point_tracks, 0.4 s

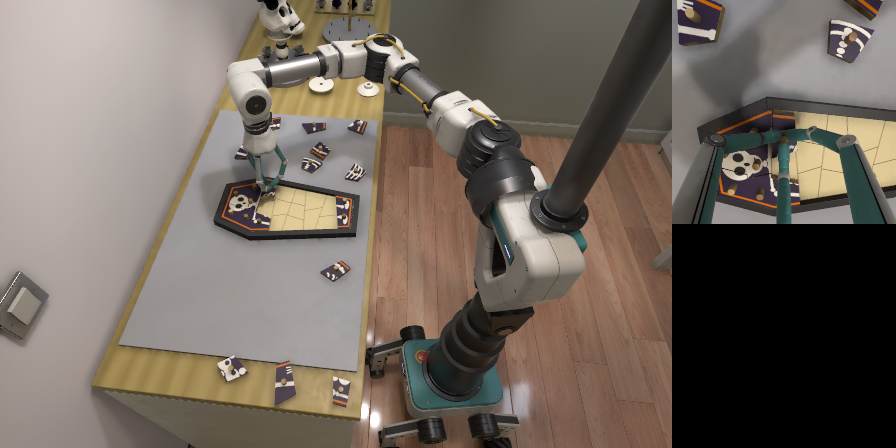R -186 -109 1156, 1 60 80, 78 50 -38, 6, tips 0 -10 198, 9 5 198, -7 4 199. Base. Camera 920, -1 -60 -80
0: (261.3, 151.9, 1.060)
1: (264.4, 181.5, 1.161)
2: (271.2, 185.9, 1.151)
3: (0.000, -0.010, 0.198)
4: (0.009, 0.005, 0.198)
5: (-0.007, 0.004, 0.199)
base: (0.000, 0.000, 0.000)

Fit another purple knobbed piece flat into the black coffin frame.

0: (261.6, 155.0, 1.070)
1: (265.0, 184.4, 1.170)
2: (271.0, 188.3, 1.161)
3: (0.000, 0.002, 0.194)
4: (-0.008, -0.006, 0.191)
5: (0.010, -0.006, 0.191)
